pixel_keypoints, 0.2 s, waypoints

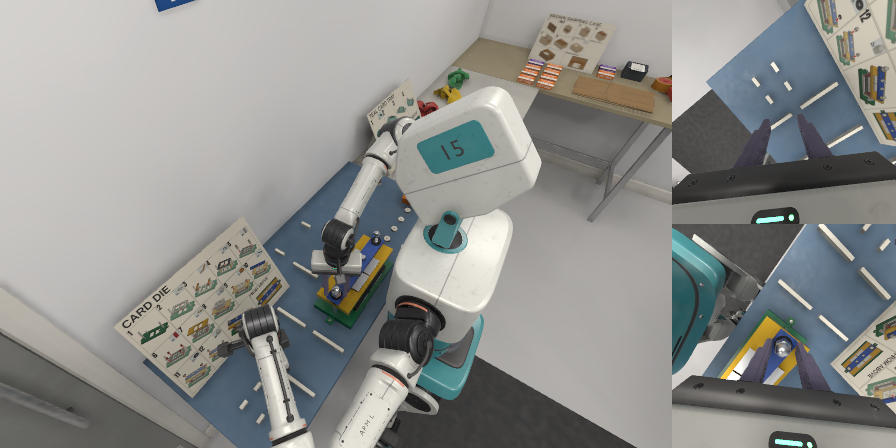R -1 196 998, -2 66 75, -100 -5 2, 44. L -154 366 866, -2 66 75, -49 -66 57, 50. Base. Camera 1896, 2 -66 -75

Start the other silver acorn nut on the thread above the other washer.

R500560490510596491488594491 L433686500 B500500500
